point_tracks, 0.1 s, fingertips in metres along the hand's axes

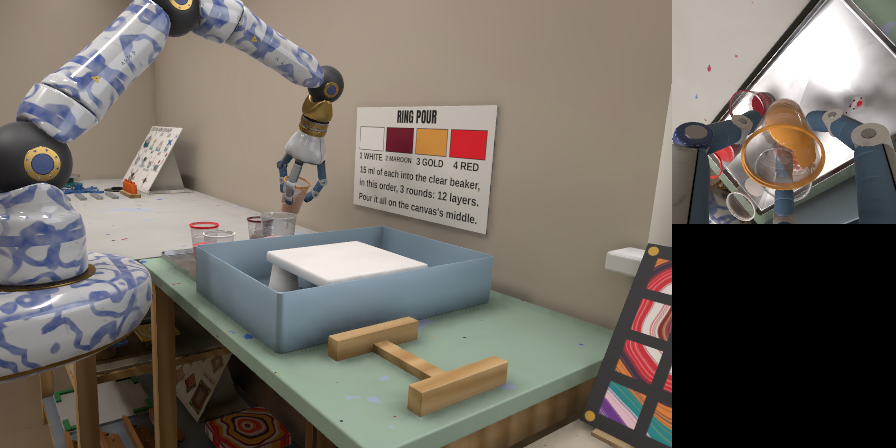R -94 -67 1158, -29 85 44, 69 50 -52, 45, tips 0 -31 147, 27 16 146, -25 15 146. Base. Camera 290, 4 -98 -18
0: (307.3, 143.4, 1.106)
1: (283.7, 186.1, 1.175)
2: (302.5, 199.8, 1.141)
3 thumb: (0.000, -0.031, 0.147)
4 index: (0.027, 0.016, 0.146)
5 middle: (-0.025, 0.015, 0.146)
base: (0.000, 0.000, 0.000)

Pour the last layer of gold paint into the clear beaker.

0: (309.3, 140.6, 1.126)
1: (291.7, 189.3, 1.179)
2: (307.9, 196.5, 1.153)
3 thumb: (0.000, -0.022, 0.144)
4 index: (0.015, 0.009, 0.142)
5 middle: (-0.015, 0.009, 0.142)
